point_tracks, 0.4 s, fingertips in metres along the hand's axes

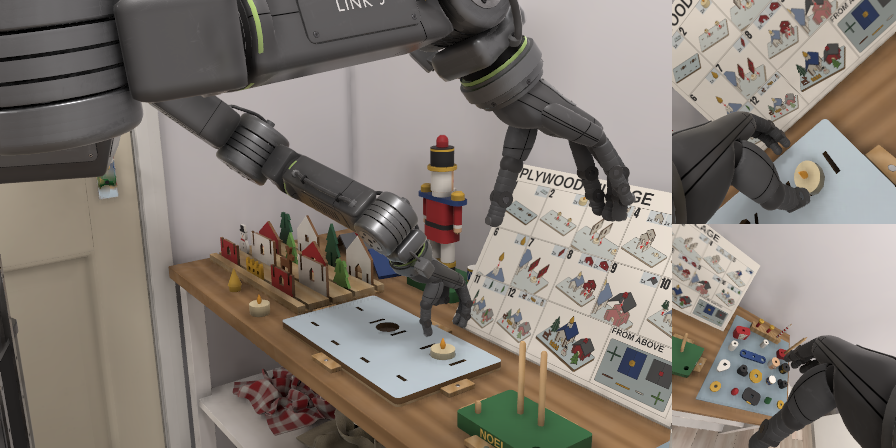R 182 -12 622, 3 96 27, 98 -9 19, 81, tips 13 -10 103, 18 89 104, 3 90 105, -11 90 102, -24 88 86. L 166 153 1119, 4 96 28, -85 18 -50, 50, tips 13 -8 104, 20 -70 105, 5 -70 105, -8 -34 56, -18 -33 50. Base. Camera 1280, -4 -96 -27
0: (556.0, 65.4, 0.590)
1: (493.7, 214.3, 0.613)
2: (602.8, 204.5, 0.632)
3 thumb: (0.013, -0.010, 0.103)
4 index: (0.018, 0.089, 0.104)
5 middle: (0.003, 0.090, 0.105)
6 ring: (-0.011, 0.090, 0.102)
7 little: (-0.024, 0.088, 0.086)
10: (443.8, 248.5, 1.085)
11: (425.5, 328.7, 1.102)
12: (460.6, 317.3, 1.137)
13 thumb: (0.013, -0.008, 0.104)
14 index: (0.020, -0.070, 0.105)
15 middle: (0.005, -0.070, 0.105)
16 ring: (-0.008, -0.034, 0.056)
17 little: (-0.018, -0.033, 0.050)
base: (0.000, 0.000, 0.000)

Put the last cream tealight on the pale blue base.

0: (556.2, 65.6, 0.590)
1: (493.9, 214.6, 0.613)
2: (603.0, 204.8, 0.632)
10: (443.8, 248.6, 1.085)
11: (425.4, 328.8, 1.101)
12: (460.7, 317.5, 1.136)
16 ring: (-0.008, -0.034, 0.055)
